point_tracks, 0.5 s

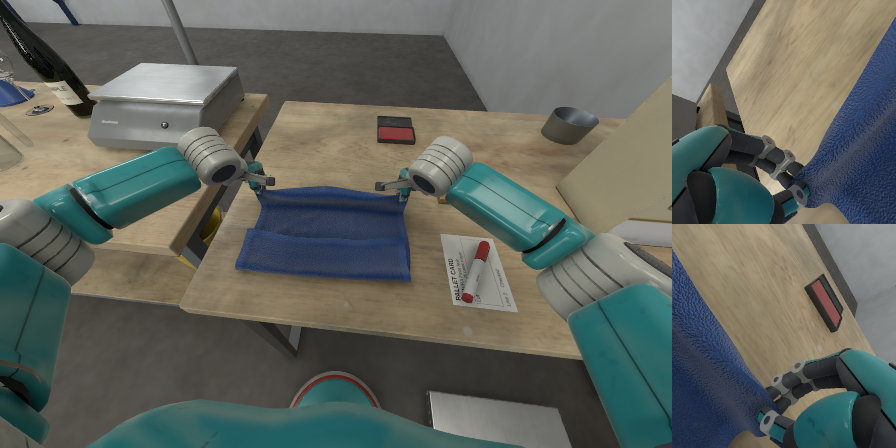R 134 -54 465, 1 60 80, 7 -80 60, 2, tips 11 27 81, 16 38 82, 5 38 82, -6 28 37, -14 27 34. L -159 -70 477, -1 60 80, -7 80 -60, 1, tips 11 -28 80, 15 -40 82, 5 -39 82, -6 -28 37, -14 -27 34. Camera 393, 0 -60 -80
0: (417.4, 145.2, 0.368)
1: (401.3, 200.4, 0.458)
2: (400.2, 192.7, 0.471)
3: (0.011, 0.027, 0.081)
4: (0.016, 0.038, 0.082)
5: (0.005, 0.038, 0.082)
6: (-0.006, 0.028, 0.037)
7: (-0.014, 0.027, 0.034)
10: (240.3, 138.1, 0.381)
11: (257.6, 193.1, 0.471)
12: (260.4, 185.8, 0.484)
13: (0.011, -0.028, 0.080)
14: (0.015, -0.040, 0.082)
15: (0.005, -0.039, 0.082)
16: (-0.006, -0.028, 0.037)
17: (-0.014, -0.027, 0.034)

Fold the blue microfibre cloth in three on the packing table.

0: (417.8, 144.8, 0.365)
1: (401.4, 200.2, 0.455)
2: (400.4, 193.0, 0.467)
3: (0.011, 0.036, 0.076)
4: (0.015, 0.033, 0.080)
5: (0.004, 0.032, 0.080)
6: (-0.006, 0.027, 0.037)
10: (239.5, 137.2, 0.377)
11: (257.3, 192.6, 0.468)
12: (259.9, 185.8, 0.480)
13: (0.012, -0.036, 0.077)
14: (0.015, -0.034, 0.080)
15: (0.004, -0.033, 0.080)
16: (-0.006, -0.028, 0.038)
